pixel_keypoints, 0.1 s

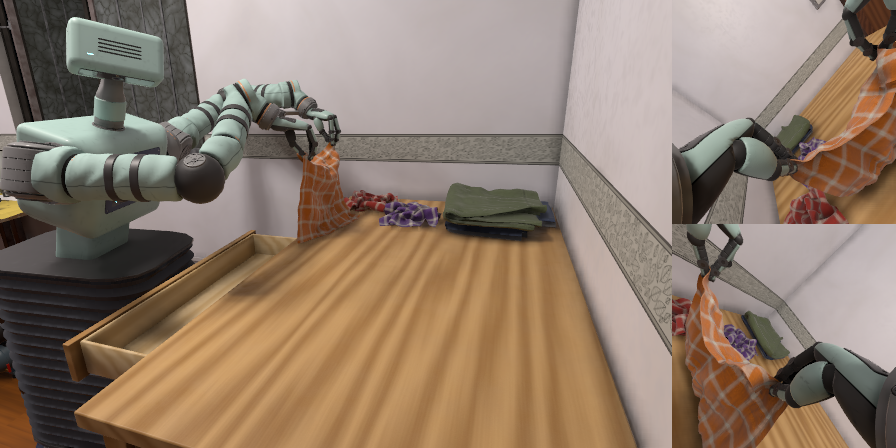R -70 -166 1048, 32 90 31, 95 -32 -5, 0, tips 14 35 104, 18 46 106, 5 42 105. L -10 -236 1234, 31 94 14, -81 19 56, 0, tips 12 -35 105, 18 -41 105, 3 -38 105. Base. Camera 1160, -4 -95 -31

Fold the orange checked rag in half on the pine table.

R454326500t503529484i497478488m499491495 L483315507494377508499374508t505468481i497521488m501511493 B500500500
